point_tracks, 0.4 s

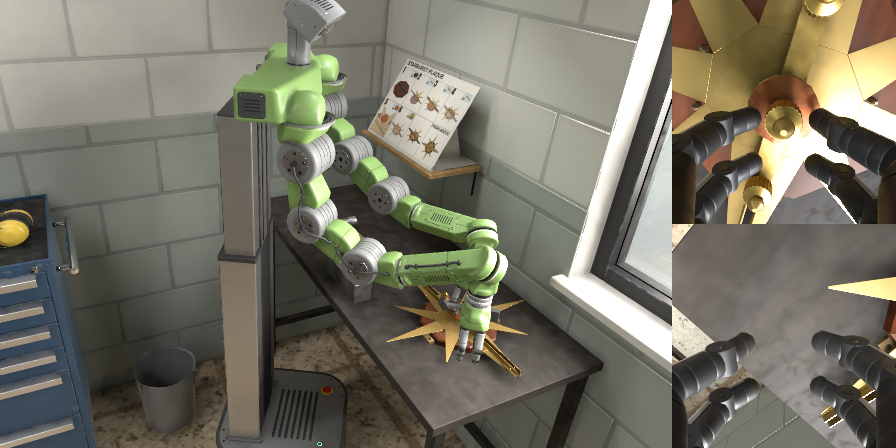R 329 313 1383, -5 87 48, 26 -45 85, 38, tips 18 -27 146, 18 27 146, -18 27 147, -18 -26 146. L 379 251 1610, -5 88 48, 75 -28 60, 32, tips 19 24 147, 18 -24 147, -18 -24 147, -18 24 146. Base. Camera 1864, 5 -88 -48
0: (475.2, 310.3, 1.325)
1: (466.3, 356.5, 1.359)
2: (467.7, 341.4, 1.408)
3: (0.018, -0.027, 0.146)
4: (0.018, 0.027, 0.146)
5: (-0.018, 0.027, 0.147)
6: (-0.018, -0.026, 0.146)
10: (472.8, 275.1, 1.552)
11: (471.2, 306.1, 1.625)
12: (460.3, 312.9, 1.594)
13: (0.019, 0.024, 0.147)
14: (0.018, -0.024, 0.147)
15: (-0.018, -0.024, 0.147)
16: (-0.018, 0.024, 0.146)
base: (0.000, 0.000, 0.000)

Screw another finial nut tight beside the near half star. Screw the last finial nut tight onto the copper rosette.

0: (475.2, 310.3, 1.325)
1: (466.3, 356.4, 1.359)
2: (467.7, 341.4, 1.408)
3: (0.019, -0.027, 0.146)
5: (-0.018, 0.027, 0.146)
10: (473.6, 272.3, 1.565)
11: (464.1, 301.2, 1.645)
12: (469.3, 312.2, 1.599)
13: (0.019, 0.025, 0.146)
15: (-0.018, -0.023, 0.146)
